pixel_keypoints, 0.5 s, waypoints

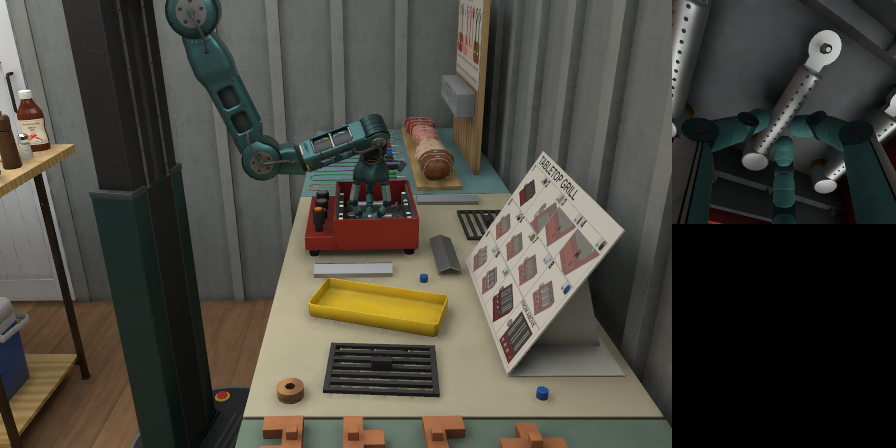R 86 -23 1513, -1 93 36, -4 36 -93, 17, tips 0 -24 152, 12 7 148, -12 7 149. Base. Camera 627, -3 -92 -39

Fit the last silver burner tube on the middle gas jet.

R536418499533484494533488503t500512496i496498497m504498498 B500500500
